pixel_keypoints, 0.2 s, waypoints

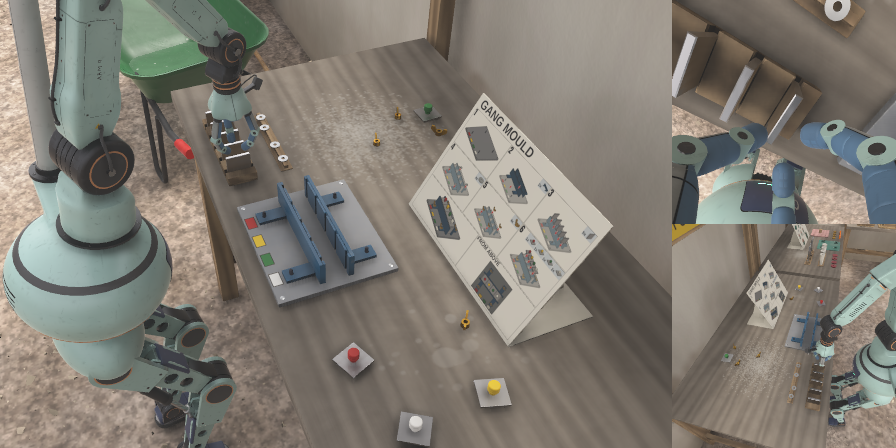R -231 -183 1574, 0 72 70, 38 65 -66, 30, tips 0 -23 146, 20 11 147, -20 11 146. Base. Camera 1076, 0 -71 -70

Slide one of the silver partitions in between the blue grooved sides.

R393313500395369502401390499t500500500i500500500m500500500
